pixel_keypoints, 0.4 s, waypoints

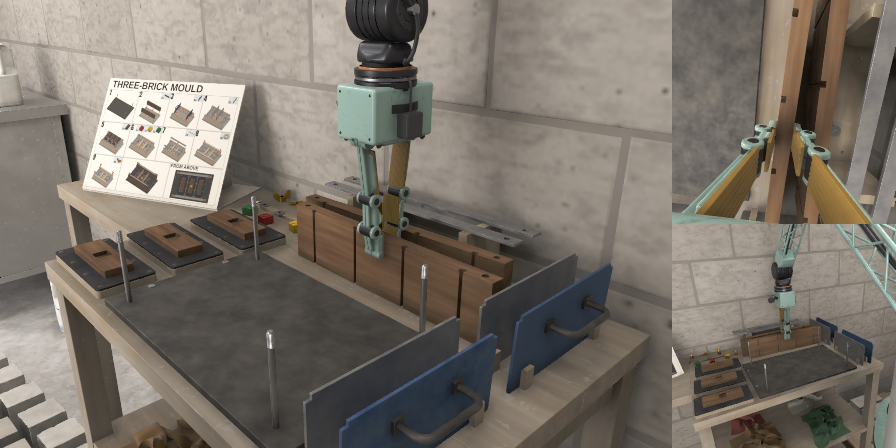R 74 23 931, 1 94 35, 77 -23 59, 23. Base. Camera 448, -2 -94 -35

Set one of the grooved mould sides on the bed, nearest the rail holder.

R542290447533415452550408448 B500500500
